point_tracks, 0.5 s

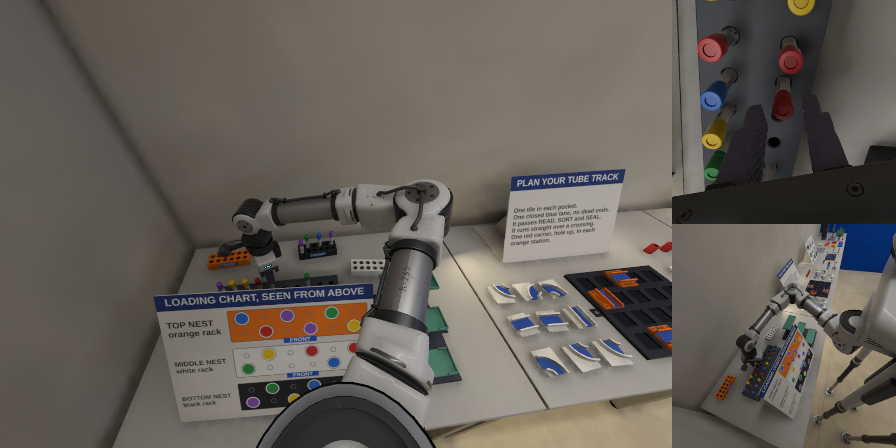R -193 150 680, -1 75 67, -48 -59 65, 28. Base. Camera 1465, 0 -74 -67
0: (259.8, 246.6, 0.600)
1: (270.8, 281.0, 0.664)
2: (265.9, 268.9, 0.695)
base: (0.000, 0.000, 0.000)

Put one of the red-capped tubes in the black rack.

0: (261.1, 251.7, 0.612)
1: (271.7, 284.9, 0.677)
2: (266.9, 272.8, 0.708)
